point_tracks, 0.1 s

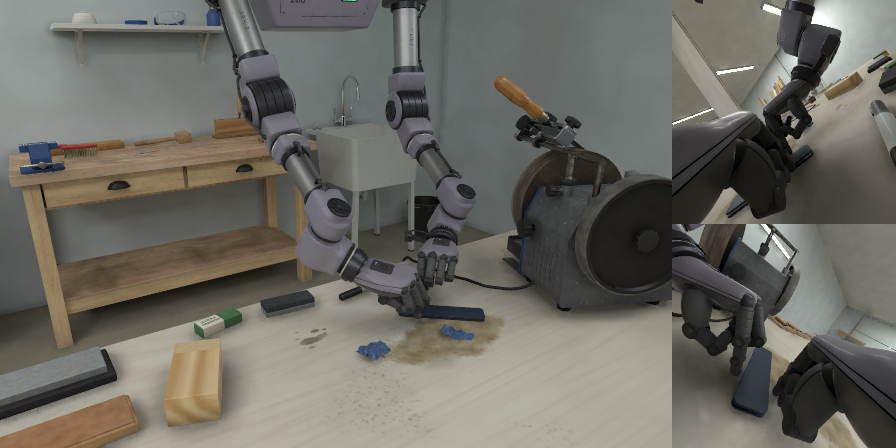R 148 168 913, 44 86 27, 85 -30 -43, 0, tips 21 44 80, 20 47 125, 5 44 74, -11 40 66, -27 38 60. L 172 145 977, -20 94 -26, 25 31 92, 0, tips 21 -44 80, 20 -48 125, 5 -44 74, -11 -40 67, -27 -38 60. Base. Camera 468, -2 -95 -32
0: (388.5, 259.1, 0.881)
1: (410.1, 314.6, 0.917)
2: (420.0, 312.2, 0.909)
3: (0.021, 0.044, 0.080)
4: (0.020, 0.047, 0.125)
5: (0.005, 0.044, 0.074)
6: (-0.011, 0.040, 0.066)
7: (-0.027, 0.038, 0.060)
10: (431.0, 238.4, 1.009)
11: (422.1, 296.8, 0.986)
12: (421.2, 295.0, 0.968)
13: (0.021, -0.044, 0.080)
14: (0.020, -0.048, 0.125)
15: (0.005, -0.044, 0.074)
16: (-0.011, -0.040, 0.067)
17: (-0.027, -0.038, 0.060)
base: (0.000, 0.000, 0.000)

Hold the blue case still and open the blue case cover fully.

0: (390.1, 260.9, 0.885)
1: (411.3, 316.2, 0.921)
2: (421.2, 313.8, 0.913)
3: (0.021, 0.045, 0.080)
4: (0.020, 0.047, 0.124)
6: (-0.012, 0.040, 0.067)
10: (430.2, 241.6, 1.008)
11: (421.2, 300.1, 0.986)
12: (420.3, 298.4, 0.967)
14: (0.021, -0.048, 0.125)
15: (0.005, -0.043, 0.075)
16: (-0.012, -0.040, 0.066)
